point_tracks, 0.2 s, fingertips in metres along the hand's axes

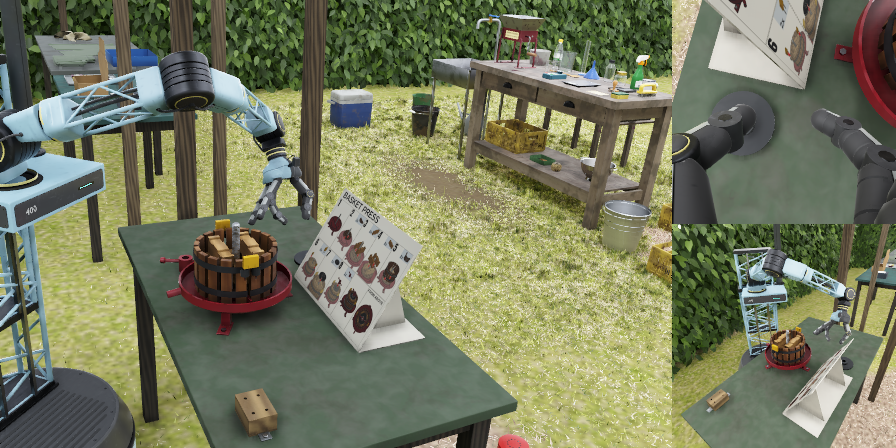R -125 -27 1982, 28 95 -11, -82 18 -55, 52, tips 0 -39 176, 30 125 157, 0 36 178, -30 125 157. Base. Camera 909, 6 -92 -38
0: (281.8, 175.7, 1.995)
1: (303.1, 211.8, 2.001)
2: (282.5, 216.1, 1.962)
3 thumb: (0.000, -0.039, 0.176)
4 index: (0.030, 0.125, 0.157)
5 middle: (0.000, 0.036, 0.178)
6 ring: (-0.030, 0.125, 0.157)
base: (0.000, 0.000, 0.000)

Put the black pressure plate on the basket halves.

0: (293.4, 182.6, 2.024)
1: (314.3, 218.1, 2.038)
2: (294.7, 222.9, 1.997)
6 ring: (-0.030, 0.124, 0.158)
